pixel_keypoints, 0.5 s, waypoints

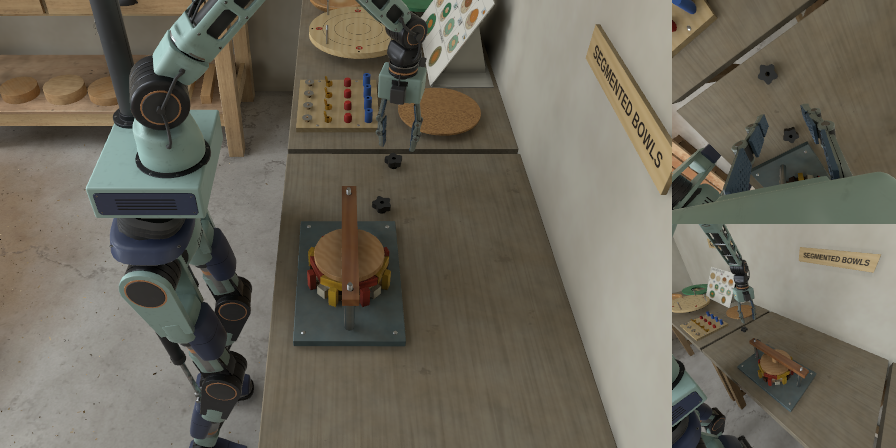R 146 -200 1515, 1 72 69, 96 19 -21, 60. Base. Camera 1042, 0 -72 -69

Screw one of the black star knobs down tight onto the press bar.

R563312559546379544574367569 B500500500
